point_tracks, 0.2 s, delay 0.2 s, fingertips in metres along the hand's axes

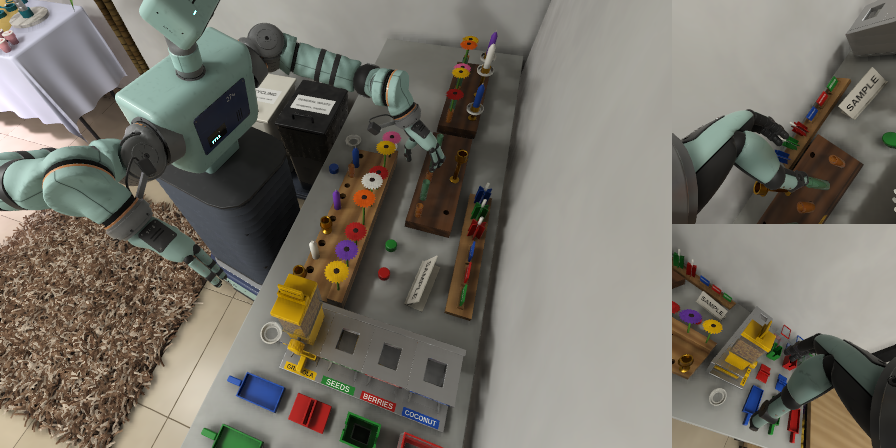R -228 65 583, 8 49 87, 84 44 -33, 81, tips 13 -10 103, 18 89 104, 3 90 105. L 210 -152 873, 10 53 84, -83 -42 36, 50, tips 12 -8 104, 18 -71 105, 3 -71 105. Base. Camera 898, -7 -54 -84
0: (159.8, 227.3, 0.478)
1: (176.3, 248.2, 0.599)
2: (219.4, 277.0, 0.566)
3 thumb: (0.013, -0.010, 0.103)
4 index: (0.018, 0.089, 0.104)
5 middle: (0.003, 0.090, 0.105)
10: (425.5, 124.9, 0.772)
11: (407.0, 156.9, 0.886)
12: (433.1, 166.9, 0.861)
13 thumb: (0.012, -0.008, 0.104)
14 index: (0.018, -0.071, 0.105)
15 middle: (0.003, -0.071, 0.105)
base: (0.000, 0.000, 0.000)

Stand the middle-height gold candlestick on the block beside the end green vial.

0: (159.6, 227.3, 0.478)
1: (176.2, 248.2, 0.599)
2: (219.3, 277.1, 0.566)
10: (391.9, 145.6, 0.747)
11: (377.5, 174.8, 0.862)
12: (401.7, 188.3, 0.834)
13 thumb: (0.013, -0.008, 0.104)
